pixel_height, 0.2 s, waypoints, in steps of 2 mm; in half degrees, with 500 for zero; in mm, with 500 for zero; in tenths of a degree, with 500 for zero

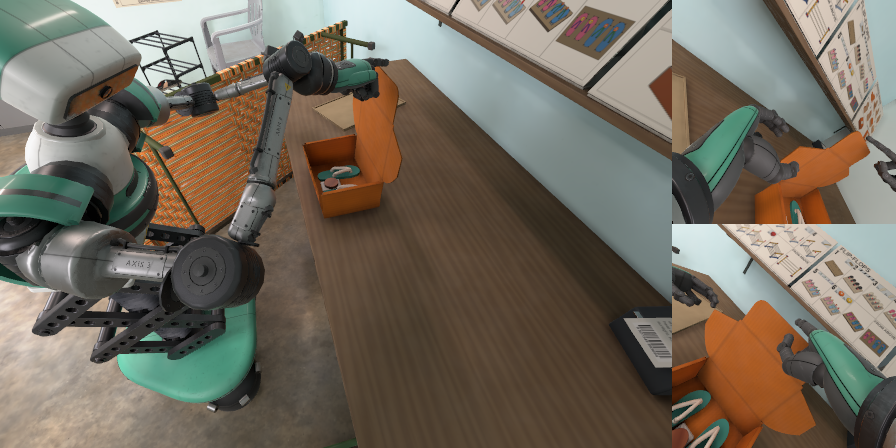R 43 315 620, 33 90 27, 70 -43 58, 0, tips 39 83 86, 27 143 97, 5 40 64, -10 37 58, -21 38 54. L 19 382 877, 37 3 -93, -93 0 -37, 50, tips 15 -15 124, 23 -79 125, 7 -80 125, -10 -40 66, -21 -39 59. Base. Camera 1369, -3 75 66, 100 4 0

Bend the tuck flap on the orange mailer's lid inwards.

R360108522500500500501t500500500i500499501m500500500r500499501l500500500 L347083493500500500501t500500500i500500500m500500500l500500500 B500500500
